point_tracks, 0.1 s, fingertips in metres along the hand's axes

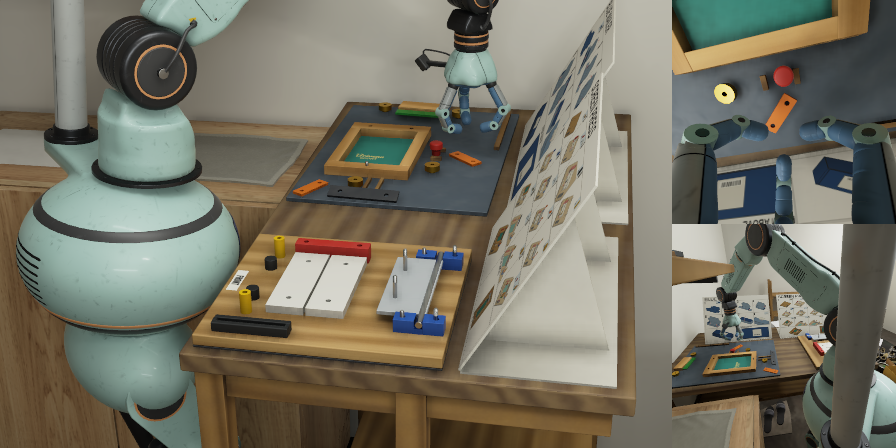R 238 -168 1996, 3 91 42, 83 -26 50, 38, tips 0 -27 133, 24 13 133, -24 14 133. Base. Camera 766, -3 -91 -42
0: (469.8, 63.4, 1.946)
1: (455.7, 132.1, 1.981)
2: (480.9, 125.1, 2.011)
3 thumb: (0.000, -0.027, 0.133)
4 index: (0.024, 0.013, 0.133)
5 middle: (-0.024, 0.014, 0.133)
base: (0.000, 0.000, 0.000)

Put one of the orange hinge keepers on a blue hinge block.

0: (469.6, 71.5, 1.952)
1: (455.7, 139.8, 1.988)
2: (481.0, 132.6, 2.017)
3 thumb: (0.000, -0.028, 0.133)
5 middle: (-0.023, 0.014, 0.133)
